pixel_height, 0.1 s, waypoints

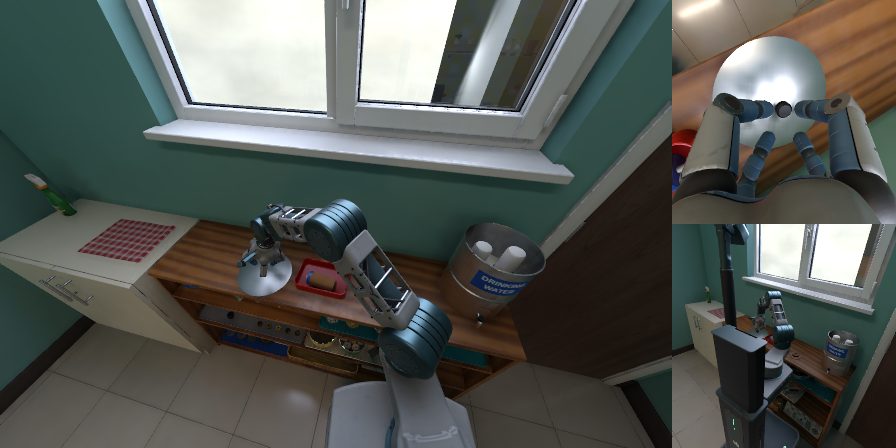R -274 681 531, -29 94 21, -12 -25 96, 45, tips 0 -32 157, 32 0 157, 0 32 157, -31 0 157. Base. Camera 768, 0 67 74, 100 0 0

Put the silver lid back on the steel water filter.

R263264065497500495496t500501500i498500500m500498500r501500501 B500500500
